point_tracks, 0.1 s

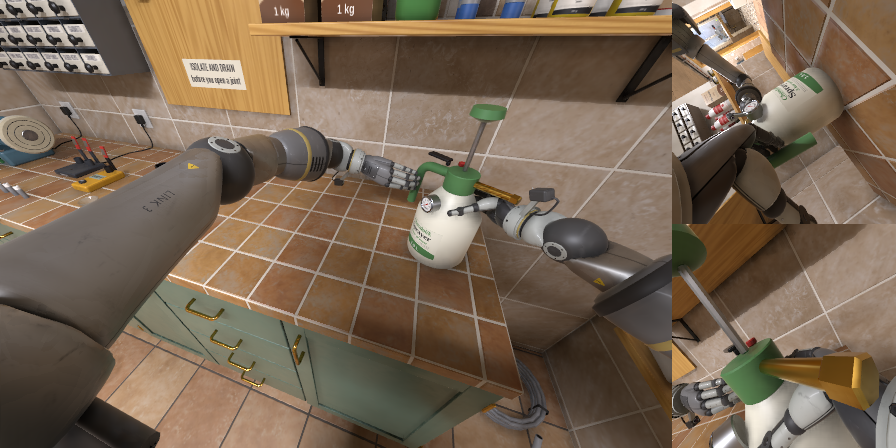R 269 -56 505, -82 -10 57, 52 -56 65, 81, tips 9 -14 101, 26 82 103, 4 95 100, -13 102 95, -29 101 75. L 175 -125 601, 87 -8 49, -43 -60 67, 81, tips 13 10 103, 18 -88 105, 3 -89 105, -11 -90 102, -23 -87 86. Camera 443, 0 -77 -64
0: (523.6, 200.8, 0.436)
1: (450.4, 209.9, 0.472)
2: (458.4, 188.1, 0.537)
3: (0.009, -0.014, 0.101)
4: (0.026, 0.082, 0.103)
5: (0.004, 0.095, 0.100)
6: (-0.013, 0.102, 0.095)
7: (-0.029, 0.101, 0.075)
10: (364.3, 175.1, 0.542)
11: (389.3, 168.1, 0.634)
12: (412.8, 185.6, 0.567)
13: (0.013, 0.010, 0.103)
14: (0.018, -0.088, 0.105)
15: (0.003, -0.089, 0.105)
16: (-0.011, -0.090, 0.102)
17: (-0.023, -0.087, 0.086)

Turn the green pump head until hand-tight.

0: (520.3, 203.8, 0.442)
1: (448.6, 213.0, 0.475)
2: (455.7, 191.4, 0.542)
3: (0.008, -0.015, 0.101)
4: (0.026, 0.082, 0.104)
5: (0.003, 0.096, 0.100)
6: (-0.014, 0.103, 0.095)
10: (361.6, 177.7, 0.533)
11: (384.8, 169.6, 0.629)
12: (410.0, 186.7, 0.563)
14: (0.017, -0.090, 0.104)
15: (0.003, -0.087, 0.106)
16: (-0.011, -0.086, 0.103)
17: (-0.023, -0.088, 0.085)
